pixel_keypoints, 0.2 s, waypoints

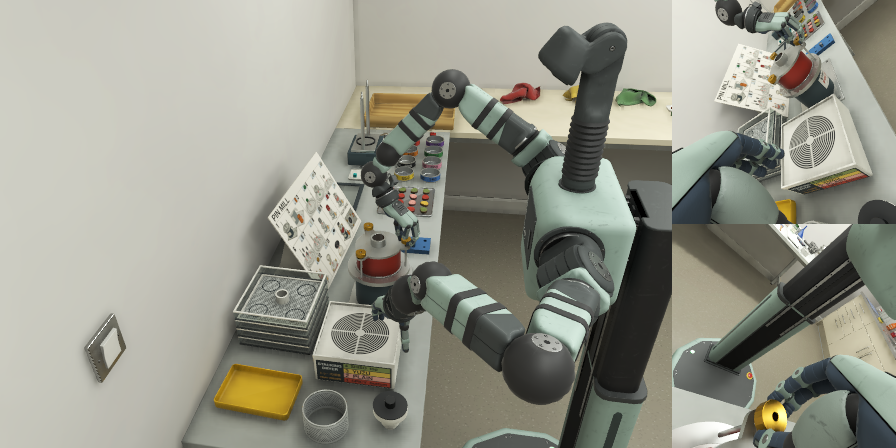R 191 42 1554, 5 84 55, 75 33 -57, 18, tips 12 23 104, 20 55 105, 4 53 105, -8 36 47. L 121 217 1159, 5 83 55, 31 51 -80, 81, tips 13 11 103, 18 -89 104, 3 -90 105, -11 -90 102. Base. Camera 1118, -5 -83 -55

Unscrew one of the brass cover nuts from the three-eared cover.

R569462498565516495572521500t503520493i499489497m501492496r500499501 L558589501568682500549634500t500499500i500500500m500500500r500500500 B500501500
